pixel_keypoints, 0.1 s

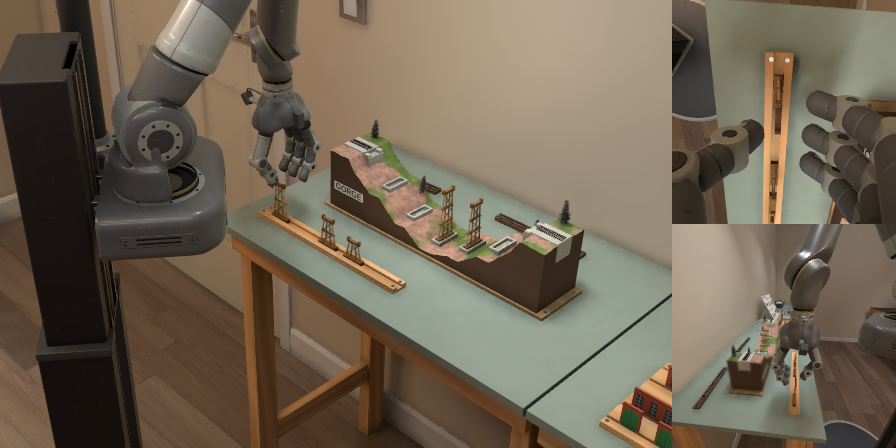R -107 -107 1941, 3 84 54, 72 -39 57, 32, tips 0 -29 175, 30 27 178, 0 26 178, -30 26 178. Base. Camera 1048, 1 -85 -52

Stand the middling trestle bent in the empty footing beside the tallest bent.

R441352506433438505454423506t500500500i500500500m500500500r500500500 B500500500
